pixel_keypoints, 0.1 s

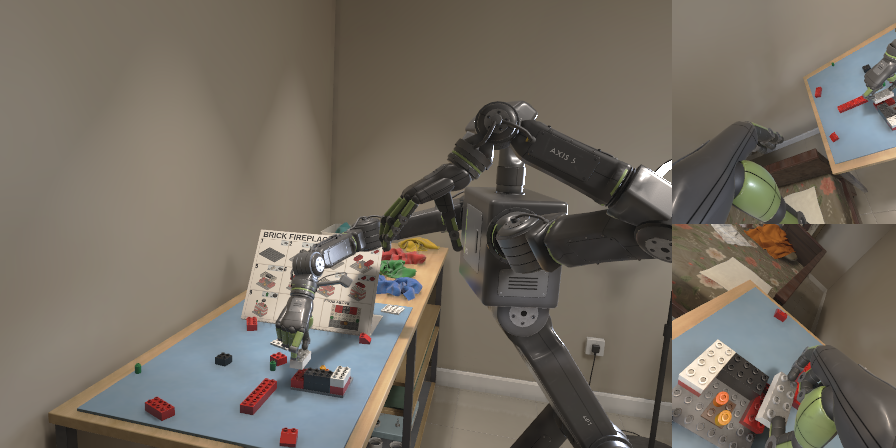R -84 313 1253, -2 98 18, -24 17 -96, 30, tips 16 16 108, 16 78 108, 6 44 64, -10 42 57, -21 41 52. L 143 32 881, -3 98 18, 100 3 -3, 96, tips 15 12 123, 21 -106 124, 4 -106 125, -13 -107 122, -28 -104 102. Base. Camera 1410, 3 -98 -18

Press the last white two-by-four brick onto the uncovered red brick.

R465629502467697496462706508t500504499i500496499m500500500r500499501l501500500 L588420500619529500550526500 B500500500
